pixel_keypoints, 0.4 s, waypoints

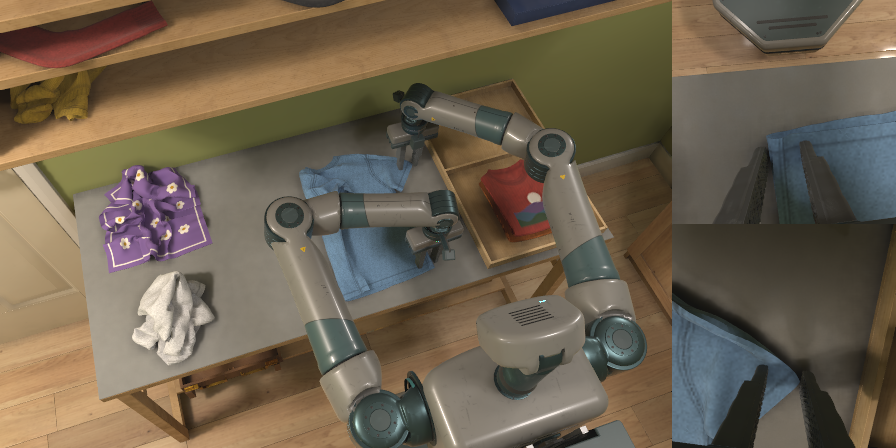R 202 -174 1672, 1 49 87, 95 -27 14, 34. L 234 93 1522, 1 49 87, -93 33 -17, 33. Base. Camera 2191, -1 -49 -87

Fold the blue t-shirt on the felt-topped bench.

R574369502561412502579405502 L595520501 B500500500
